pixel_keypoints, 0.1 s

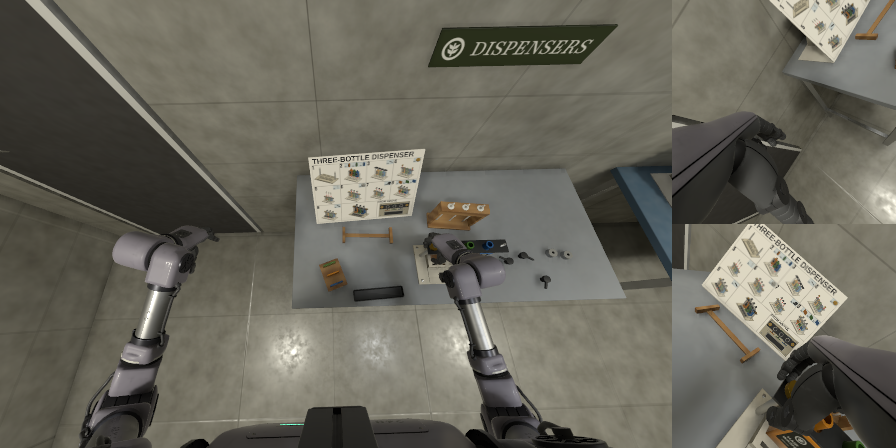R 332 99 782, -1 36 93, -23 -91 35, 40, tips 16 21 124, 23 73 125, 5 80 127, -11 40 66, -27 38 60. L -411 90 691, -22 56 80, -24 77 -60, 96, tips 15 12 123, 26 -105 124, 5 -106 125, -16 -106 122, -40 -102 103. Base. Camera 916, 0 -36 -93

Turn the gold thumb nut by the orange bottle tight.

R621521506607547507601527502t499500500i500500500m500493499r500500500l500500500 L356512501356567501379520500 B500500500
